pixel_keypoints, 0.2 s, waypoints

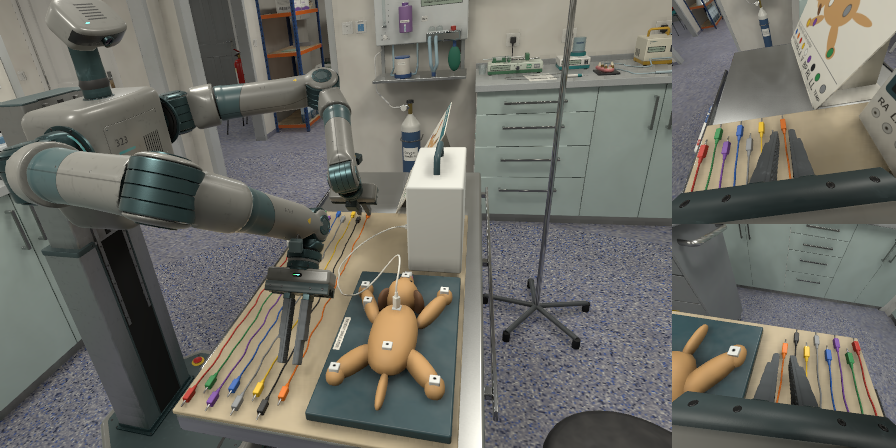R -85 249 837, -12 95 -29, -96 -3 28, 18. L 86 -41 1377, 26 30 92, 96 4 -29, 18. Base. Camera 641, -10 -89 -44

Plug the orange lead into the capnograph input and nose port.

R458630474 L522458530 B500500500
